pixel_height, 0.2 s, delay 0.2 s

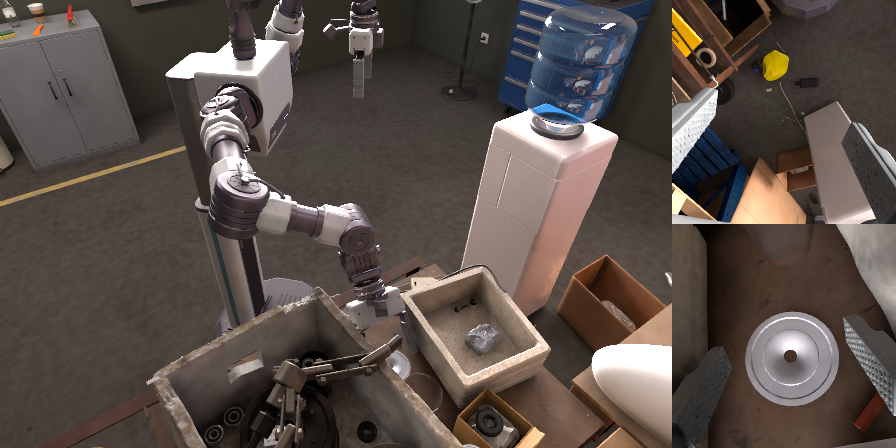R 99 835 530, 30 76 -58, -89 -1 -46, 93. L 57 476 1087, 0 100 0, 22 0 97, 104. Camera 868, -1 66 75, 100 2 0

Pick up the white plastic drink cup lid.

R391363012500500500500 L362082392500500500500
